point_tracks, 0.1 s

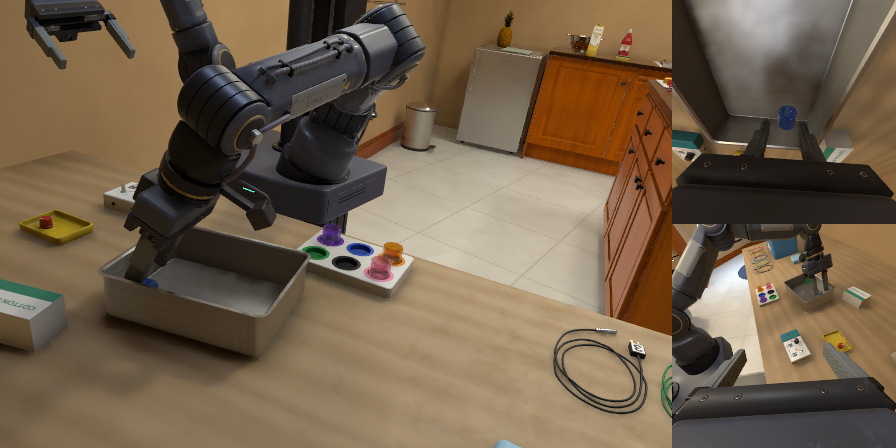R -401 -283 860, 61 77 -16, -63 36 -68, 110. L -225 48 619, -50 72 47, -28 38 -88, 40. Camera 1202, 11 -90 -42
0: (56.9, 2.7, 0.879)
1: (130.0, 48.4, 0.904)
2: (55.7, 59.0, 0.816)
10: (184.8, 187.6, 0.562)
11: (132.7, 274.8, 0.593)
12: (162.5, 252.3, 0.646)

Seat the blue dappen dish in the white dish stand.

0: (56.9, 2.8, 0.879)
1: (129.9, 48.5, 0.904)
2: (55.6, 59.1, 0.815)
10: (184.5, 196.4, 0.566)
11: (132.6, 282.7, 0.596)
12: (162.3, 259.6, 0.649)
